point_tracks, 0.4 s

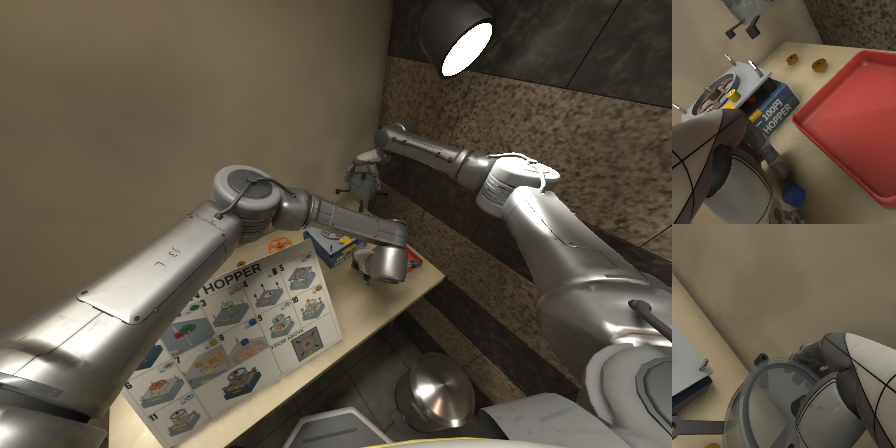R 100 -153 851, 0 72 70, -82 -39 41, 104, tips 9 -12 130, 26 114 132, 7 111 136, -11 112 131. L 98 167 732, 0 72 70, 36 65 -67, 22, tips 14 -23 134, 16 -77 136, 7 -47 80, -11 -43 71. Base. Head -10 44. Camera 647, 0 -72 -70
0: (364.1, 153.3, 0.767)
1: (376.0, 188.2, 0.825)
2: (347.5, 177.7, 0.876)
3: (0.009, -0.012, 0.130)
4: (0.026, 0.114, 0.132)
5: (0.007, 0.111, 0.136)
6: (-0.011, 0.112, 0.131)
10: (368.9, 250.8, 0.648)
11: (368.1, 279.3, 0.718)
12: (362.2, 268.9, 0.746)
13: (0.014, -0.023, 0.134)
14: (0.016, -0.077, 0.136)
15: (0.007, -0.047, 0.080)
16: (-0.011, -0.043, 0.071)
base: (0.000, 0.000, 0.000)
head: (-0.168, 0.768)

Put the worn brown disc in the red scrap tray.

0: (364.1, 153.2, 0.766)
1: (374.7, 187.6, 0.827)
2: (348.5, 178.0, 0.873)
3: (0.003, -0.002, 0.131)
4: (0.025, 0.103, 0.136)
5: (0.007, 0.100, 0.137)
6: (-0.011, 0.112, 0.132)
10: (364.2, 233.0, 0.630)
11: (363.6, 264.1, 0.699)
12: (358.1, 253.9, 0.728)
13: (0.013, -0.024, 0.134)
14: (0.016, -0.078, 0.136)
16: (-0.011, -0.043, 0.072)
head: (-0.169, 0.770)
